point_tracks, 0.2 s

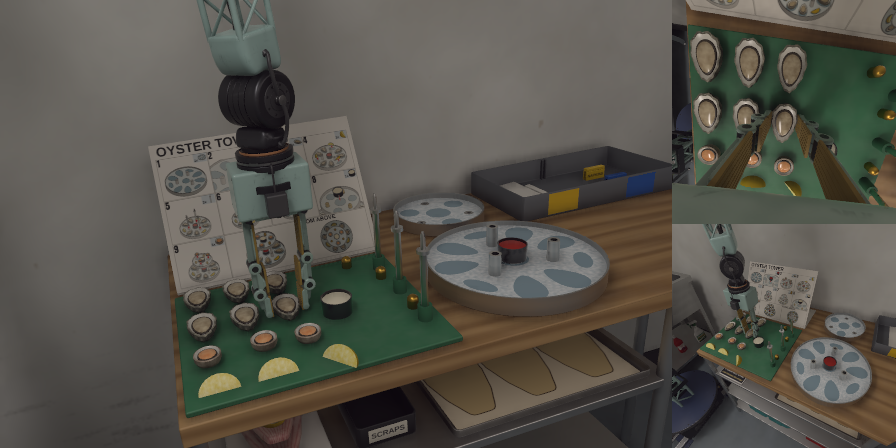R -88 125 942, 9 92 38, 95 -19 25, 49. Base. Camera 505, -9 -92 -38
0: (274.8, 232.1, 0.896)
1: (264.1, 300.4, 0.933)
2: (303.2, 291.4, 0.950)
base: (0.000, 0.000, 0.000)

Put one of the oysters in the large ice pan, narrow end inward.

0: (274.7, 231.5, 0.896)
1: (265.9, 299.5, 0.934)
2: (301.3, 291.3, 0.949)
